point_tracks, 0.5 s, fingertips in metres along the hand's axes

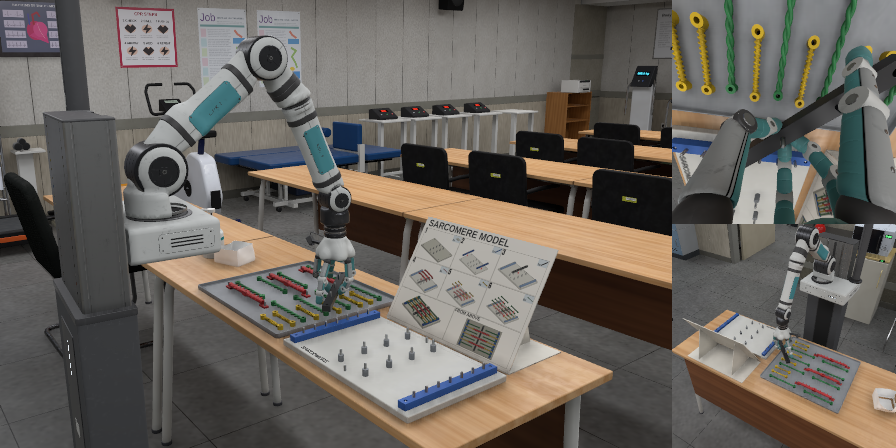R -1 175 1775, 1 97 25, 99 3 -16, 17, tips 0 -17 145, 99 -32 140, 9 14 145, -9 14 145, -89 -29 145. Base. Camera 1404, -1 -97 -24
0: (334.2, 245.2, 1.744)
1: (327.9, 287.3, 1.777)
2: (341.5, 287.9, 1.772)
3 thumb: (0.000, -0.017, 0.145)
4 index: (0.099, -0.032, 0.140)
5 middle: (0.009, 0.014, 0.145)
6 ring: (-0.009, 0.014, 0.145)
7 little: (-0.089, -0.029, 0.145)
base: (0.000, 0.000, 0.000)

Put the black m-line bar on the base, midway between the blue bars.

0: (352.8, 258.2, 1.628)
1: (349.2, 302.7, 1.663)
2: (357.2, 304.1, 1.652)
3 thumb: (0.000, 0.012, 0.123)
4 index: (0.100, -0.032, 0.140)
5 middle: (-0.002, -0.011, 0.127)
6 ring: (0.001, -0.010, 0.127)
